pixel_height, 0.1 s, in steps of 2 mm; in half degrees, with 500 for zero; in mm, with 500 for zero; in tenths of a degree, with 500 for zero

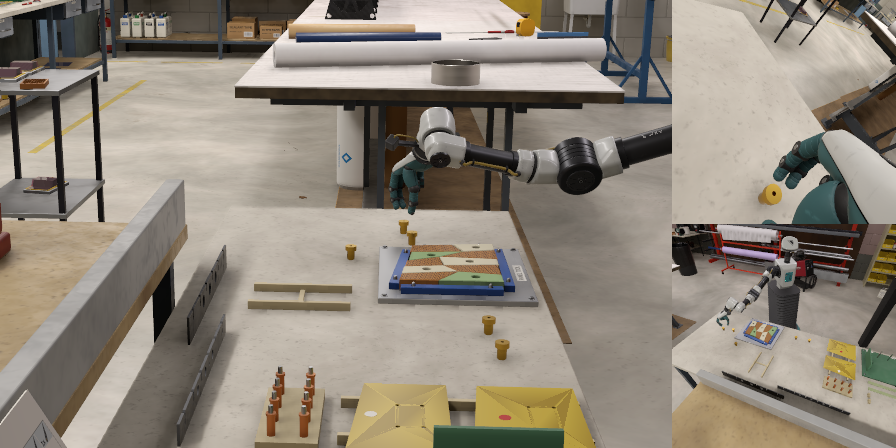R 162 621 2399, 1 100 0, -44 0 90, 37, tips 15 21 125, 24 73 125, 6 74 125, -10 40 66, -21 39 59. Base. Camera 1473, 0 27 96, 100 -1 0

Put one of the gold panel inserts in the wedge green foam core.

R403202426500497500499t500500500i500500500m500499500r500500500l500500500 B500500500
